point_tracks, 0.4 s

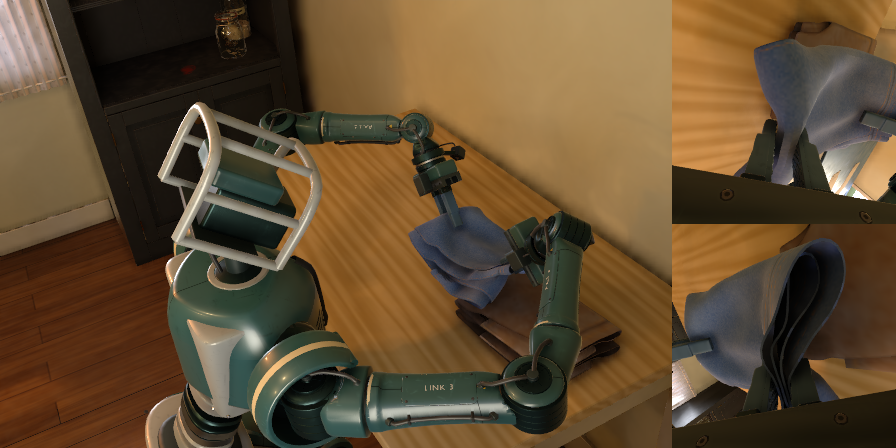R 329 77 1353, -21 29 93, 44 88 -17, 12. L 243 -5 1481, 36 93 -2, 32 -15 -94, 17. Base. Camera 1834, -10 -81 -58
0: (539.7, 247.1, 1.241)
1: (505.1, 256.0, 1.355)
2: (513.3, 271.1, 1.350)
10: (431.3, 166.7, 1.484)
11: (456.5, 219.4, 1.464)
12: (448.2, 222.0, 1.499)
base: (0.000, 0.000, 0.000)

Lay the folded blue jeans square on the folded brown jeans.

0: (572.5, 263.2, 1.201)
1: (535.3, 273.2, 1.315)
2: (541.9, 284.8, 1.311)
10: (455.1, 178.1, 1.445)
11: (480.6, 232.6, 1.428)
12: (473.3, 234.6, 1.455)
